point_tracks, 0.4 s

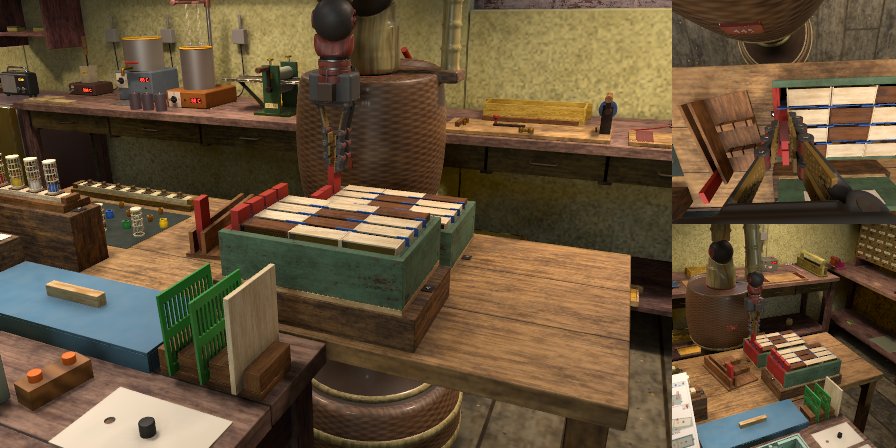R -1 -130 1249, 1 94 34, 91 13 -39, 13. Base. Camera 1211, -2 -94 -35
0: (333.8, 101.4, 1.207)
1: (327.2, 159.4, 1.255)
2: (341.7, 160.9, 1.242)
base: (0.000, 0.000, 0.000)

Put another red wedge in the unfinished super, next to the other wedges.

0: (333.8, 123.2, 1.222)
1: (323.2, 179.1, 1.275)
2: (346.9, 181.7, 1.254)
